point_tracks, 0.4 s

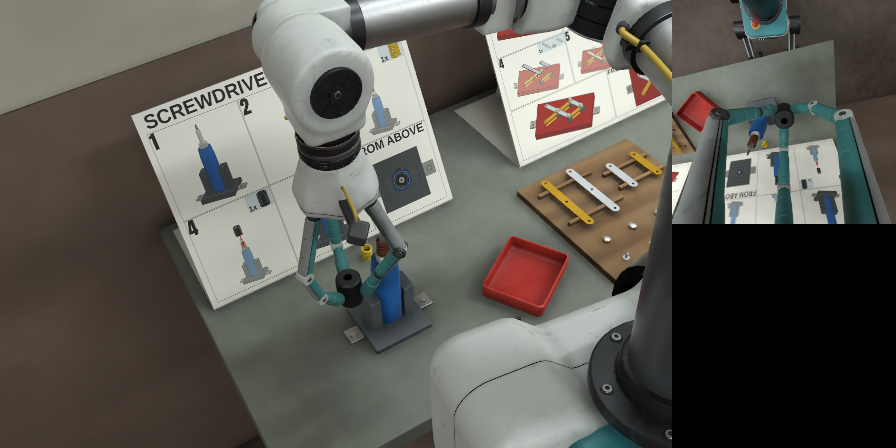R 16 71 813, 10 69 71, -96 -10 24, 24, tips 0 -18 199, 16 9 199, -17 10 199. Camera 816, -10 -69 -71
0: (338.0, 211.8, 0.727)
1: (367.3, 287.5, 0.808)
2: (330.1, 282.8, 0.818)
3: (0.000, -0.018, 0.199)
4: (0.016, 0.009, 0.199)
5: (-0.017, 0.010, 0.199)

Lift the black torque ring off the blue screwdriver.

0: (340.3, 291.4, 0.791)
1: (360.6, 354.6, 0.872)
2: (338.7, 348.8, 0.881)
3: (0.000, -0.010, 0.197)
4: (0.003, 0.002, 0.195)
5: (-0.004, 0.004, 0.195)
